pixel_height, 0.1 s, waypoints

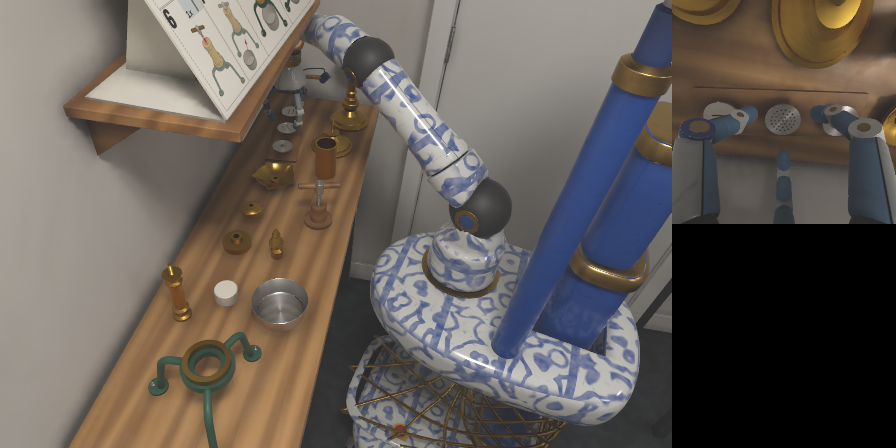R -88 713 1156, -1 100 -3, -52 -3 -86, 68, tips 0 -42 146, 36 21 147, -36 21 147. Base. Camera 773, 3 69 72, 100 -5 0

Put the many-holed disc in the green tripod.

R286118050498500501499t500500500i500500500m500500500 B500500500
